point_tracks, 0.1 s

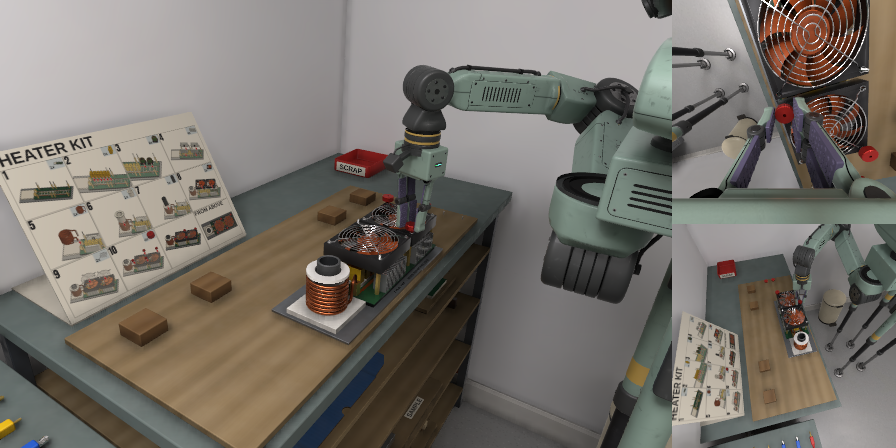R 147 -9 937, -4 90 43, -65 -35 68, 22. Base. Camera 514, 4 -90 -42
0: (418.9, 157.8, 0.886)
1: (420.5, 222.0, 0.923)
2: (403.9, 214.5, 0.951)
base: (0.000, 0.000, 0.000)

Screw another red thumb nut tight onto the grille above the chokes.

0: (419.2, 157.9, 0.886)
1: (425.2, 222.8, 0.920)
2: (400.0, 213.8, 0.954)
